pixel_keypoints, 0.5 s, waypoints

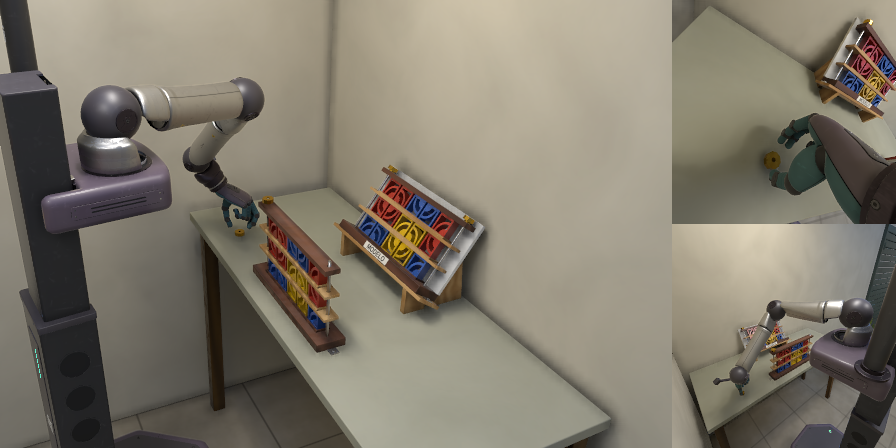R -284 -2 2013, -4 89 45, 100 0 8, 41, tips 15 19 124, 24 75 126, 6 75 125, -10 40 66, -22 39 60. Base. Camera 960, 4 -89 -45

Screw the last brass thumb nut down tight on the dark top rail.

R403454505396508506411508505t500511500i500492500m500492500r500500500l500500500 B500500500
